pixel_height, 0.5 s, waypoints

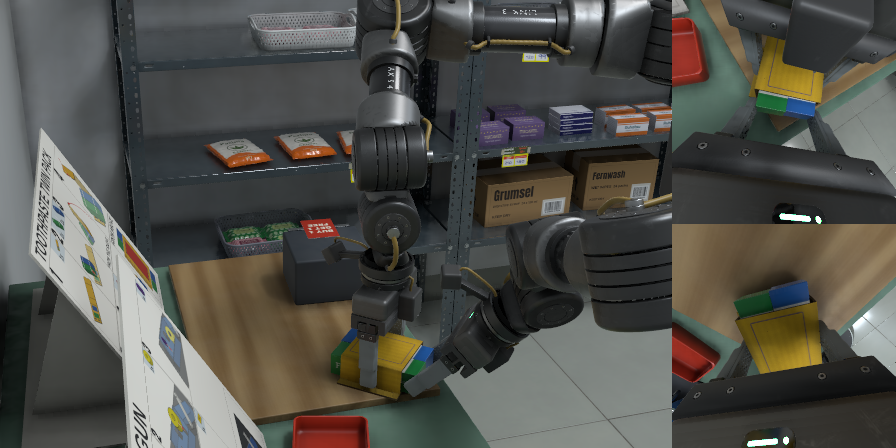R 72 667 1022, 0 100 1, 42 -1 91, 82. L 128 665 996, -61 74 28, 42 0 91, 70. Base. Camera 699, 1 42 91, 100 -2 0

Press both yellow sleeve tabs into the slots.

R381360030500500500515 L425369033500500500516 B500500500
